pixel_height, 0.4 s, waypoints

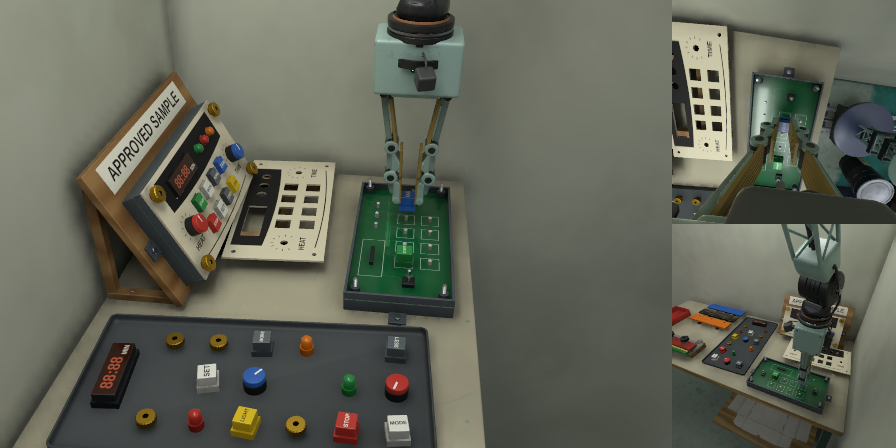R 115 521 886, 0 100 -1, 99 0 -12, 20. Base. Camera 604, 0 56 83, 100 0 0

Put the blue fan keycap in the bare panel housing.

R407190074501500500490
